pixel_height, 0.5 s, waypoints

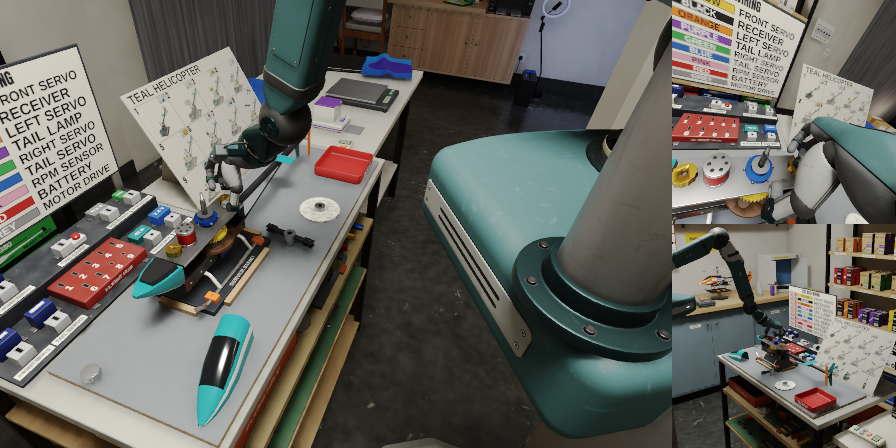R -195 436 595, -28 95 -17, -57 -2 82, 30, tips 16 16 107, 16 78 107, 6 44 74. Base. Camera 604, 3 63 78, 100 -5 0

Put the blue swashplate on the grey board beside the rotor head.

R203208159503487492501t499499500i500500500m500500500 B500500500
